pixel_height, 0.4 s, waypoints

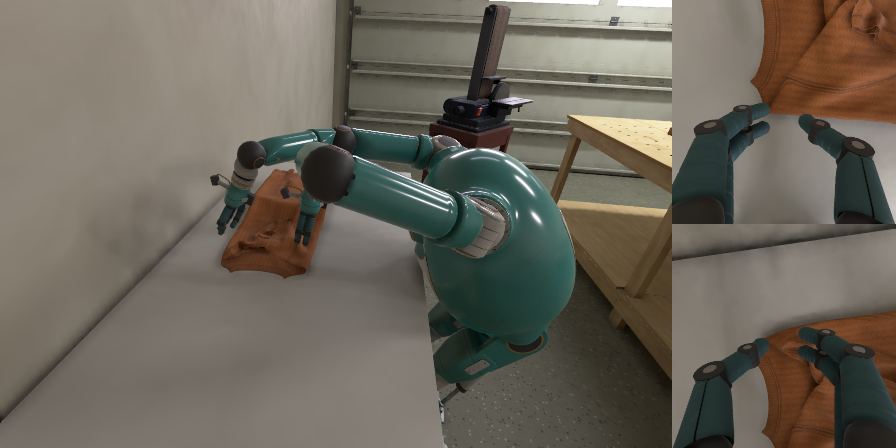R -292 514 885, -39 92 6, 20 2 98, 32, tips 0 -25 146, 12 24 146, -12 24 147. L -70 515 847, -20 98 2, 10 -1 100, 32, tips 0 25 146, 12 -24 147, -12 -24 147. Base. Camera 622, 2 49 87, 100 -4 0

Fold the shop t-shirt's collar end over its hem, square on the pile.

R224228104502495500501t500500500i500500500m500500500 L302238102499505501499t500500500i500500500m500499500
